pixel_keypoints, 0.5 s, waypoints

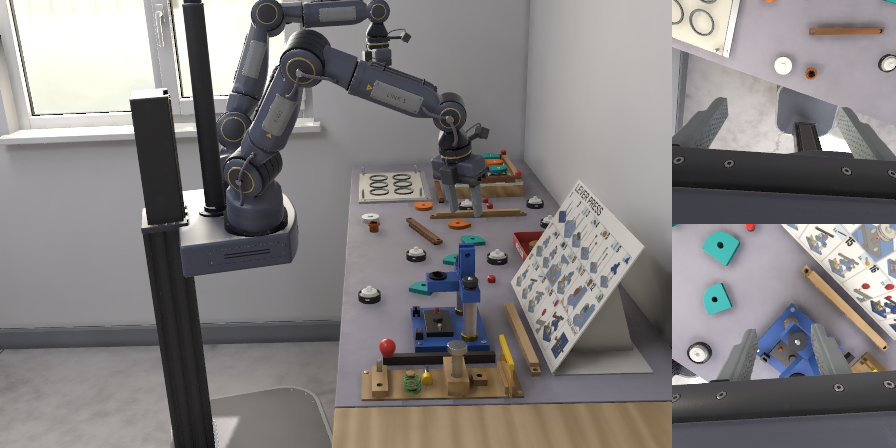R 283 -34 1569, 23 87 43, 69 16 -70, 53. L 129 -401 2132, 5 94 34, 23 32 -92, 110. Base. Camera 772, -5 -94 -34

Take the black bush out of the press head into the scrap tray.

R599377432585460424614468430 L541236500 B500500500
